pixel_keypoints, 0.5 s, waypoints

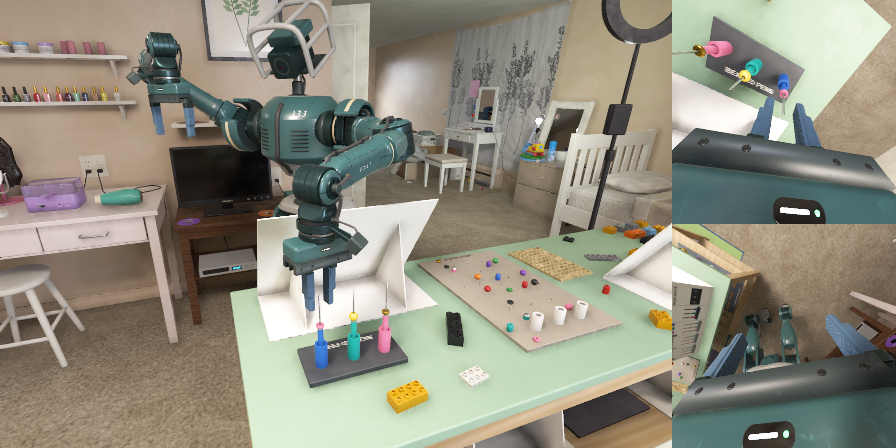R -438 -253 981, 1 94 35, -89 -15 43, 110. L -30 134 639, 0 94 35, -83 20 -53, 28. Base. Camera 504, -1 -94 -35

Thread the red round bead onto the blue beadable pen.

R332290500 L502482522492580521512570520 B500500500
